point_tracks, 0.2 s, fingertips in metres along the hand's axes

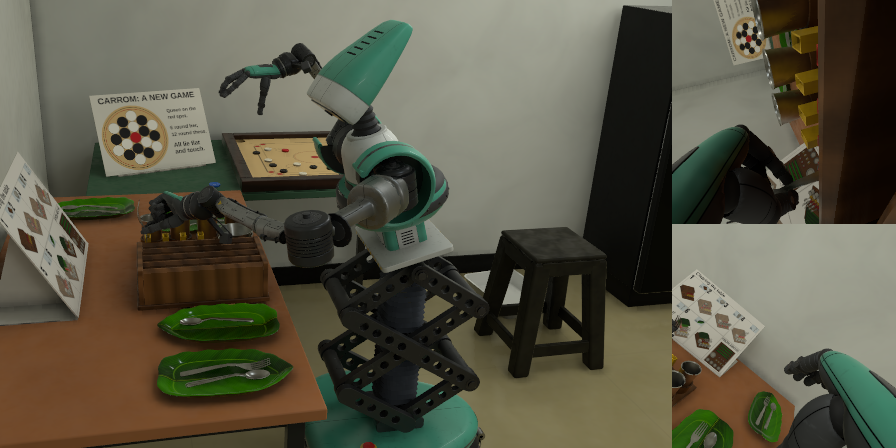R -262 -341 2124, -47 87 14, -79 -35 -50, 96, tips 15 -12 123, 21 106 124, 4 106 125, -13 107 122, -28 104 102. L -462 11 1849, -89 46 3, 17 38 -91, 0, tips 14 -37 124, 16 -57 125, 6 -44 69, -10 -41 60, -22 -40 55. Base. Camera 816, 4 -93 -36
0: (261.3, 62.8, 2.106)
1: (259.2, 110.0, 2.153)
2: (223.8, 92.4, 2.095)
3 thumb: (0.015, -0.012, 0.123)
4 index: (0.021, 0.106, 0.124)
5 middle: (0.004, 0.106, 0.125)
6 ring: (-0.013, 0.107, 0.122)
7 little: (-0.028, 0.104, 0.102)
10: (189.1, 204.8, 1.845)
11: (145.6, 229.2, 1.840)
12: (146.1, 226.0, 1.858)
13 thumb: (0.014, -0.037, 0.124)
14 index: (0.016, -0.057, 0.125)
15 middle: (0.006, -0.044, 0.069)
16 ring: (-0.010, -0.041, 0.060)
17 little: (-0.022, -0.040, 0.055)
base: (0.000, 0.000, 0.000)

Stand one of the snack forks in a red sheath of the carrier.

0: (261.2, 62.8, 2.106)
1: (259.1, 110.0, 2.153)
2: (223.7, 92.4, 2.095)
10: (188.9, 205.2, 1.845)
11: (145.4, 229.7, 1.839)
12: (145.9, 226.5, 1.858)
13 thumb: (0.014, -0.035, 0.124)
14 index: (0.016, -0.059, 0.125)
15 middle: (0.006, -0.043, 0.069)
